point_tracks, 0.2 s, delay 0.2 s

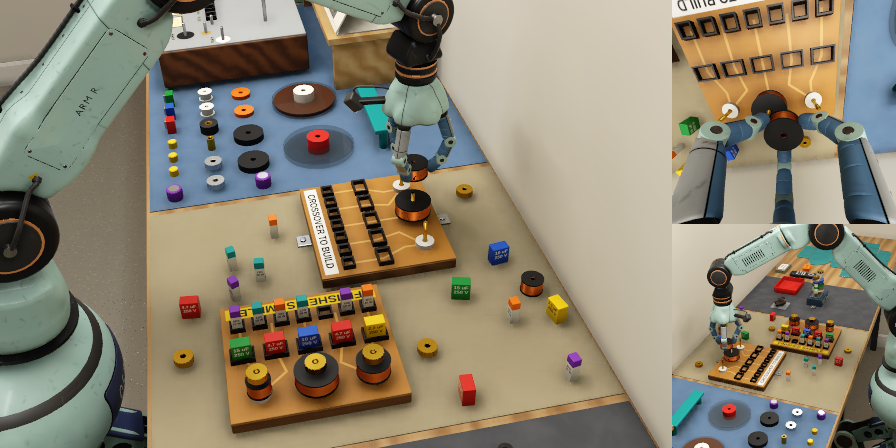R 119 -91 1230, 4 78 62, 46 -57 68, 36, tips 0 -27 147, 23 13 146, -22 13 146. Base. Camera 809, -5 -78 -63
0: (414.6, 93.8, 1.155)
1: (405.5, 172.7, 1.211)
2: (420.0, 153.7, 1.249)
3: (0.000, -0.027, 0.147)
4: (0.023, 0.013, 0.146)
5: (-0.022, 0.013, 0.146)
base: (0.000, 0.000, 0.000)

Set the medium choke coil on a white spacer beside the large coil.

0: (403.2, 81.4, 1.193)
1: (396.7, 155.9, 1.254)
2: (407.4, 142.4, 1.282)
3: (0.000, -0.009, 0.140)
4: (0.002, 0.001, 0.135)
5: (-0.001, 0.001, 0.135)
